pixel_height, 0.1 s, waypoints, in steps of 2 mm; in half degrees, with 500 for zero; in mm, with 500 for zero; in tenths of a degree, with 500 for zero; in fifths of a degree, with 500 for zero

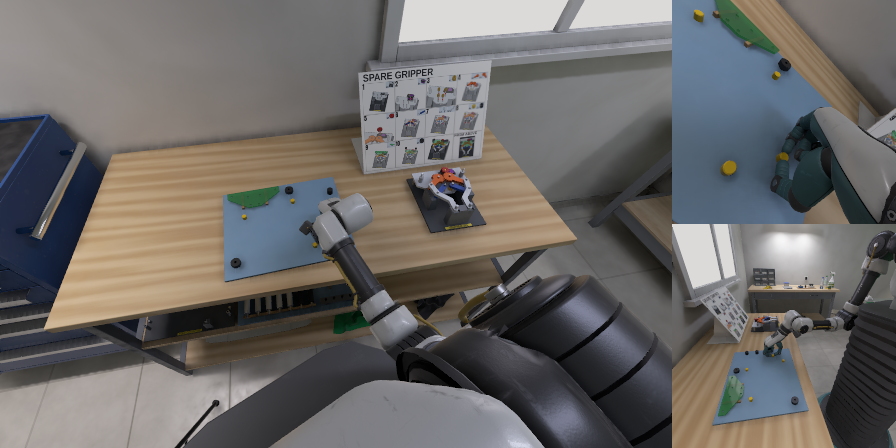R -17 686 492, -1 100 3, -38 -3 93, 2, tips 18 34 105, 19 58 107, 7 43 72, -10 40 64, -21 39 58. Base. Head -31 53. Camera 1494, 0 80 60, 100 0 0

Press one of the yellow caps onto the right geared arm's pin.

R328224412501500501498t500504498i501495498m500500496r500500496l501500497 B500500500 E500500
